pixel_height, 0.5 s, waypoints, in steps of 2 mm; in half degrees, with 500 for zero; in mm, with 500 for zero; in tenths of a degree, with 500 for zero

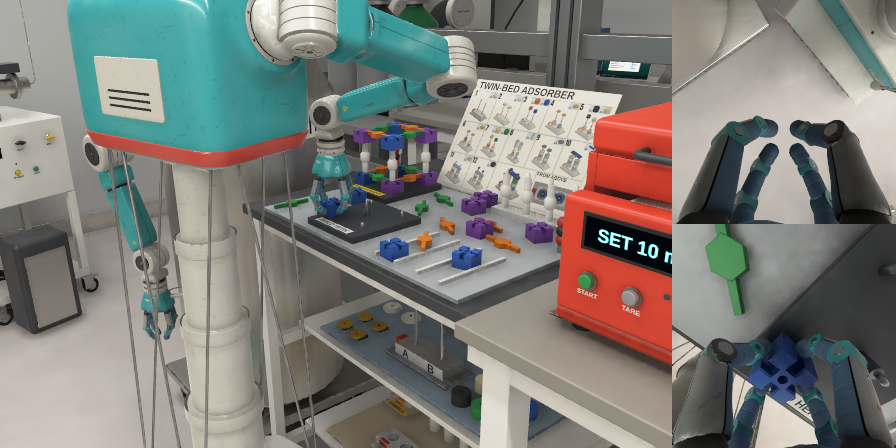R -24 456 1382, -1 100 1, 57 1 -82, 35, tips 0 -25 122, 24 0 122, 0 23 122, -24 0 123. L -489 829 1508, 0 100 0, 76 0 -64, 20, tips 0 17 123, 17 0 123, 0 -17 123, -17 0 123. Base. Camera 1361, -1 34 94, 100 4 0

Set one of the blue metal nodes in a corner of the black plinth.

R332208451500500500505t500498500i503500501m500503500r497500500 L161332266500500500499t500500500i500500500m500500500r500500500 B500500500
